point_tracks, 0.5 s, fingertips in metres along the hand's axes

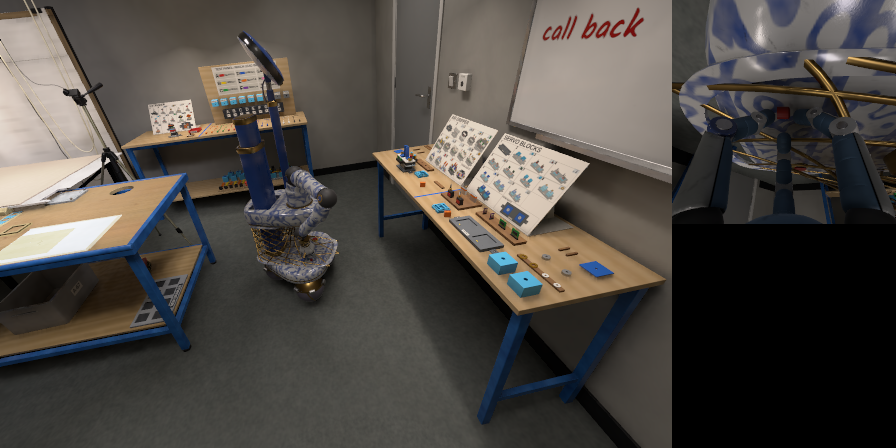R -155 210 1794, 17 63 76, -75 -42 51, 25, tips 0 -20 146, 18 11 146, -18 10 146. Base. Camera 1392, -9 -84 -53
0: (305.7, 245.5, 1.702)
1: (313.0, 258.1, 1.782)
2: (307.9, 254.6, 1.805)
3 thumb: (0.000, -0.020, 0.146)
4 index: (0.018, 0.011, 0.146)
5 middle: (-0.018, 0.010, 0.146)
base: (0.000, 0.000, 0.000)

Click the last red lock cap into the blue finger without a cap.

0: (305.8, 245.5, 1.702)
1: (312.5, 257.7, 1.784)
2: (308.5, 255.0, 1.803)
3 thumb: (0.000, -0.014, 0.146)
4 index: (0.014, 0.009, 0.146)
5 middle: (-0.015, 0.008, 0.146)
